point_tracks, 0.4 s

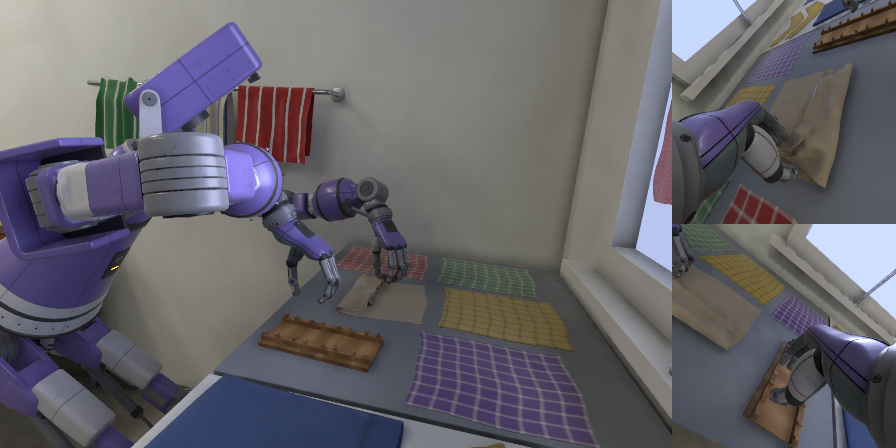R -48 126 816, -6 98 21, 96 11 -25, 40, tips 15 19 125, 21 74 125, 4 75 125, -12 75 122. L 123 127 1099, -6 98 21, -49 -21 85, 40, tips 15 -19 124, 21 -74 126, 4 -74 125, -12 -75 121. Base. Camera 1157, 6 -98 -21
0: (312.5, 227.9, 0.791)
1: (294.5, 287.4, 0.824)
2: (324.7, 292.2, 0.809)
3: (0.015, 0.019, 0.125)
4: (0.021, 0.074, 0.125)
5: (0.004, 0.075, 0.125)
6: (-0.012, 0.075, 0.122)
10: (387.7, 227.0, 1.073)
11: (376.8, 269.4, 1.124)
12: (390.6, 276.8, 1.073)
13: (0.015, -0.019, 0.124)
14: (0.021, -0.074, 0.126)
15: (0.004, -0.074, 0.125)
16: (-0.012, -0.075, 0.121)
base: (0.000, 0.000, 0.000)

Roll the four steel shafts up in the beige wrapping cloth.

0: (312.4, 227.9, 0.791)
1: (294.4, 287.4, 0.824)
2: (324.8, 292.2, 0.809)
3: (0.015, 0.019, 0.124)
10: (387.6, 227.6, 1.073)
11: (376.9, 270.0, 1.124)
12: (390.4, 277.3, 1.074)
13: (0.015, -0.021, 0.124)
14: (0.021, -0.072, 0.126)
15: (0.004, -0.073, 0.125)
16: (-0.012, -0.073, 0.121)
